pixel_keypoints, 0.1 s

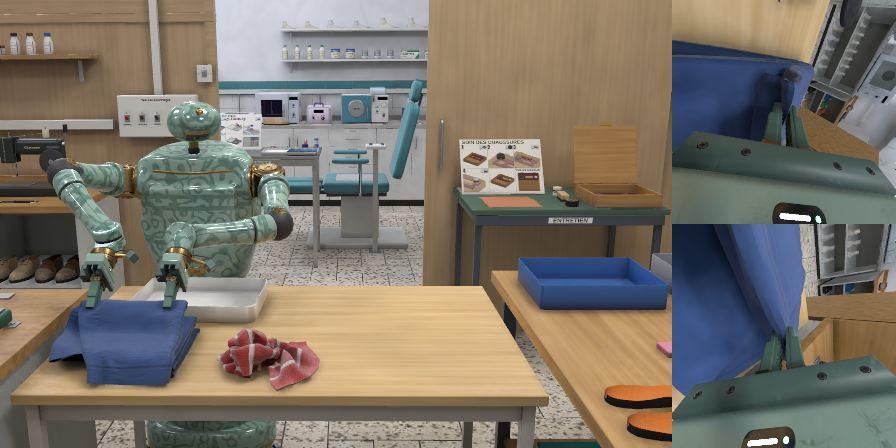R -602 202 1688, 0 80 -60, -1 -60 -80, 7. L -413 202 1686, -3 80 -60, 0 -60 -80, 7. Base. Camera 1490, -1 -97 -23

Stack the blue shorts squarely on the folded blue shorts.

R269562508261628512259622515 L343562509335622515336626512
